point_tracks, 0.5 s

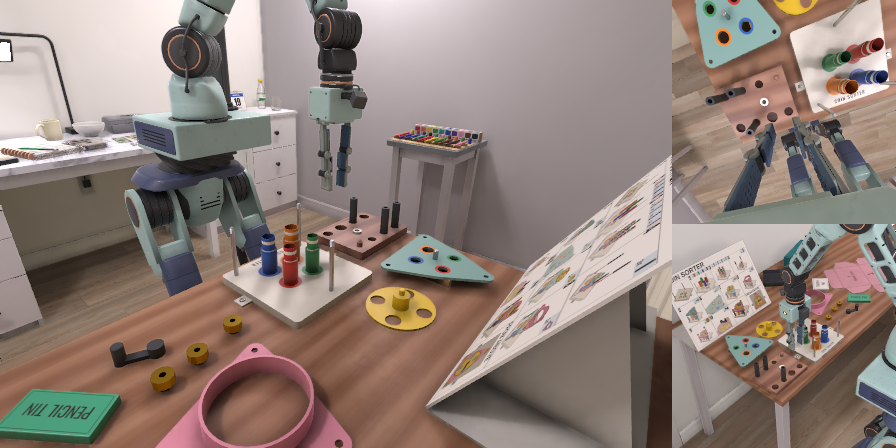R -3 -97 780, -2 92 40, -71 27 -65, 32. Base. Camera 1153, 2 -91 -40
0: (334.9, 119.3, 0.732)
1: (342.1, 175.1, 0.797)
2: (324.5, 179.7, 0.763)
base: (0.000, 0.000, 0.000)

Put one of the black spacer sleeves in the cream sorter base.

0: (356.4, 128.2, 0.803)
1: (361.7, 178.6, 0.869)
2: (346.4, 183.1, 0.835)
